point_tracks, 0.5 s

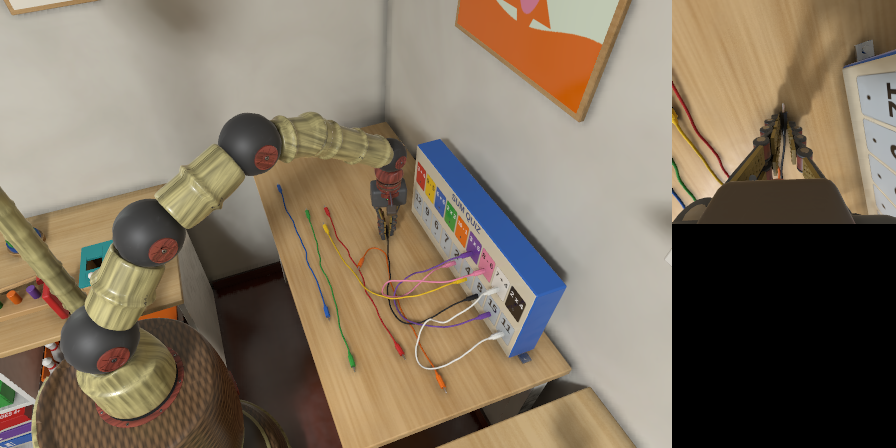R 147 17 1311, 6 67 74, 100 -9 0, 11. Camera 989, -6 -69 -72
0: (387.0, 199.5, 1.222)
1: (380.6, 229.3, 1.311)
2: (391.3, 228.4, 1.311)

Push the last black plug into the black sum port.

0: (380.8, 197.3, 1.187)
1: (376.8, 227.7, 1.276)
2: (384.0, 227.2, 1.276)
